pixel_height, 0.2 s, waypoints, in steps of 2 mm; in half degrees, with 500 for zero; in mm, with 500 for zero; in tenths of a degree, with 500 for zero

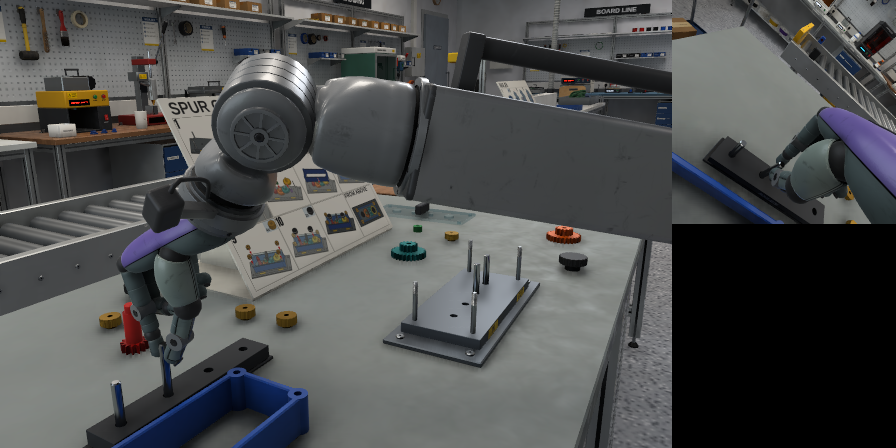R -151 222 441, 0 100 0, -84 0 54, 0, tips 15 41 122, 16 60 122, 6 36 82, -8 29 70, -17 31 62. Base. Camera 1137, -1 25 97, 100 2 0

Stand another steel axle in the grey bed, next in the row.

R181308473t501509497i501494499m500499497r500500498l501500498 B500500500
